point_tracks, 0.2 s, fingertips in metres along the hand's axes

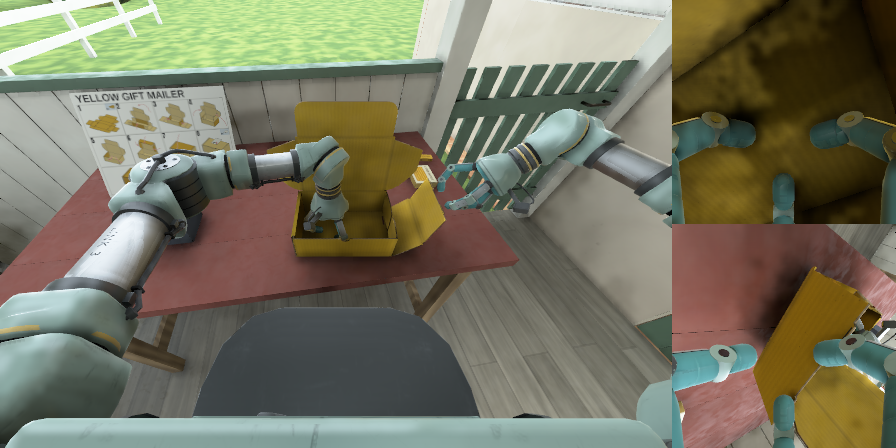R 273 -57 563, -70 47 54, -72 -46 -52, 50, tips 0 -31 136, 30 17 137, -29 17 137. L -13 21 655, 3 65 76, -100 2 2, 47, tips 0 30 132, 28 -16 133, -27 -16 133. Base. Head 0 49. Camera 509, 0 -66 -75
0: (498.7, 170.8, 0.499)
1: (452.3, 207.0, 0.582)
2: (439.2, 192.3, 0.545)
3 thumb: (0.000, -0.031, 0.136)
4 index: (0.030, 0.017, 0.137)
5 middle: (-0.029, 0.017, 0.137)
10: (328.4, 199.9, 0.565)
11: (318.7, 230.7, 0.656)
12: (342.1, 230.2, 0.655)
13 thumb: (0.000, 0.030, 0.132)
14 index: (0.028, -0.016, 0.133)
15 middle: (-0.027, -0.016, 0.133)
base: (0.000, 0.000, 0.000)
head: (0.000, 0.851)

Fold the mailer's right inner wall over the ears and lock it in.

0: (487.0, 182.5, 0.526)
1: (442.2, 214.3, 0.605)
2: (430.9, 200.6, 0.568)
3 thumb: (0.000, -0.034, 0.136)
4 index: (0.027, 0.016, 0.133)
5 middle: (-0.027, 0.016, 0.133)
10: (328.3, 202.4, 0.570)
11: (317.5, 232.7, 0.661)
12: (343.1, 232.2, 0.660)
13 thumb: (0.000, 0.032, 0.134)
14 index: (0.033, -0.023, 0.137)
15 middle: (-0.027, -0.017, 0.133)
head: (0.000, 0.849)
